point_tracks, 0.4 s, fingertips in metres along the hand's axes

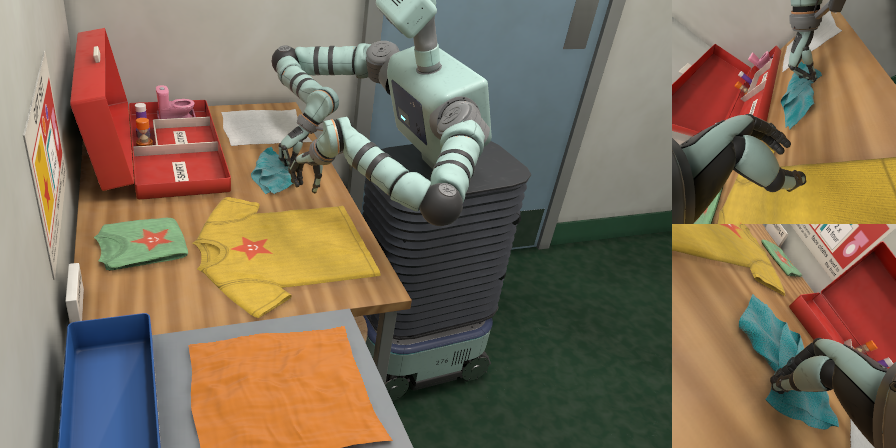R -131 -167 1850, -7 83 55, -90 19 -40, 0, tips 11 38 105, 18 41 105, 4 38 105. L -73 -98 1625, -7 83 55, 77 39 -50, 36, tips 12 -15 105, 18 -64 105, 3 -64 106. Base. Camera 1671, 7 -84 -55
0: (290.7, 126.4, 1.784)
1: (292.6, 164.1, 1.854)
2: (286.1, 165.2, 1.846)
3 thumb: (0.011, 0.038, 0.105)
4 index: (0.018, 0.041, 0.105)
5 middle: (0.004, 0.038, 0.105)
10: (308.2, 141.1, 1.559)
11: (314.4, 188.2, 1.611)
12: (297.8, 180.2, 1.639)
13 thumb: (0.012, -0.015, 0.105)
14 index: (0.018, -0.064, 0.105)
15 middle: (0.003, -0.064, 0.106)
base: (0.000, 0.000, 0.000)

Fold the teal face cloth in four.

0: (290.5, 126.9, 1.785)
1: (292.4, 164.7, 1.855)
2: (286.0, 165.7, 1.847)
3 thumb: (0.015, 0.055, 0.098)
4 index: (0.016, 0.032, 0.101)
5 middle: (0.004, 0.034, 0.103)
10: (305.2, 139.6, 1.566)
11: (310.8, 186.5, 1.618)
12: (294.9, 177.9, 1.648)
13 thumb: (0.013, -0.015, 0.105)
